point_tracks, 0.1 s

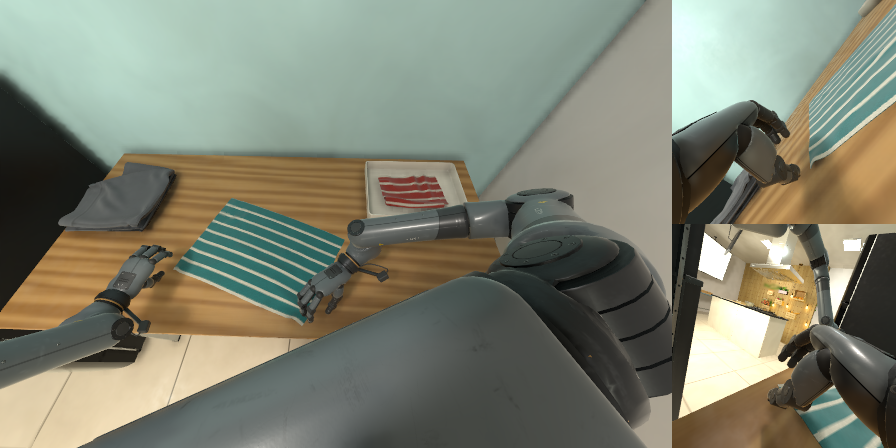R -44 234 595, -28 90 34, -78 -1 -62, 45, tips 17 16 124, 26 77 125, 6 77 124, -15 77 121. L -519 121 670, -14 -7 99, -27 96 3, 44, tips 17 -16 124, 26 -77 125, 6 -77 124, -15 -77 121. Base. Head -22 58. Camera 1487, 0 -53 -85
0: (330.9, 274.2, 0.554)
1: (328.1, 308.3, 0.615)
2: (308.0, 314.1, 0.575)
3: (0.017, 0.016, 0.124)
4: (0.026, 0.077, 0.125)
5: (0.006, 0.077, 0.124)
6: (-0.015, 0.077, 0.121)
10: (131.2, 275.2, 0.552)
11: (158.9, 273.6, 0.671)
12: (164.2, 253.0, 0.669)
13: (0.017, -0.016, 0.124)
14: (0.026, -0.077, 0.125)
15: (0.006, -0.077, 0.124)
16: (-0.015, -0.077, 0.121)
base: (0.000, 0.000, 0.000)
head: (-0.385, 1.011)

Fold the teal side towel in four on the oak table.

0: (332.4, 273.8, 0.543)
1: (329.4, 308.6, 0.604)
2: (309.0, 314.5, 0.564)
5: (0.006, 0.078, 0.124)
10: (125.8, 275.1, 0.542)
11: (154.9, 273.4, 0.661)
12: (160.2, 252.6, 0.659)
14: (0.026, -0.078, 0.124)
15: (0.006, -0.078, 0.124)
16: (-0.016, -0.077, 0.121)
head: (-0.383, 1.011)
